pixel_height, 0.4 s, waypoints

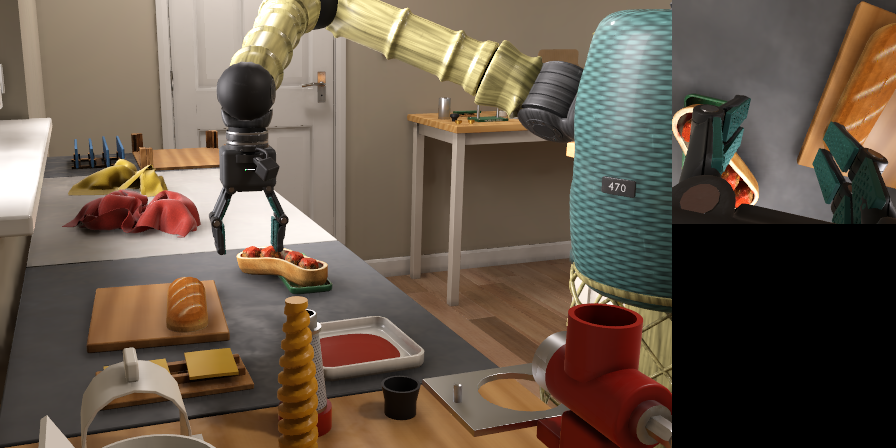R -136 320 1176, -1 100 0, -97 -1 -24, 76. Base. Camera 420, 0 24 97, 100 0 0

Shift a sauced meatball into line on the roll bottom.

R256229099501450499500 B500500500
